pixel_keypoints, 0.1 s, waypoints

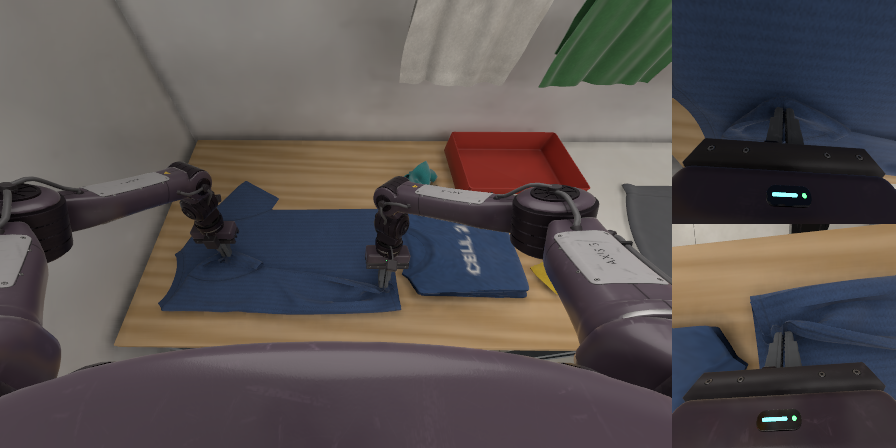R 136 168 761, 0 83 56, -100 0 0, 3. L -336 86 810, 0 65 76, 100 0 0, 4. Base. Head 0 58. Camera 769, 0 -52 -85

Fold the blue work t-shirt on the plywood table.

R550537499548585501543585501 L376503500393540500388540500 B500500500 E502499
